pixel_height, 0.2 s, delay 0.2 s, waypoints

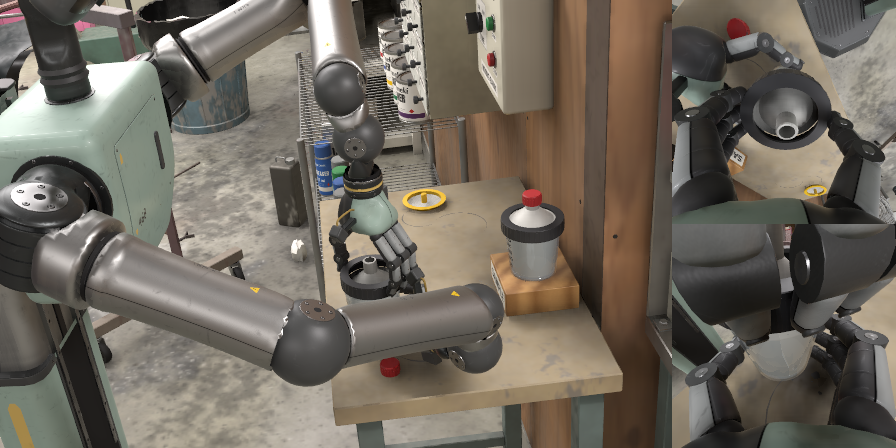R -24 829 1210, -55 24 80, 82 0 57, 75, tips 0 -52 145, 23 42 147, 0 40 147, -23 38 146. L -31 753 1213, -1 100 1, -82 -1 58, 94, tips 0 58 145, 23 -49 147, 0 -53 147, -23 -49 147. Base. Camera 868, -6 48 88, 99 12 0

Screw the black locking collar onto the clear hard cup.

R380311039500500500485t500528498i500481498m500483498r500485498 L372278103500500500485t500477500i500512500m500515500r500513500 B501500500
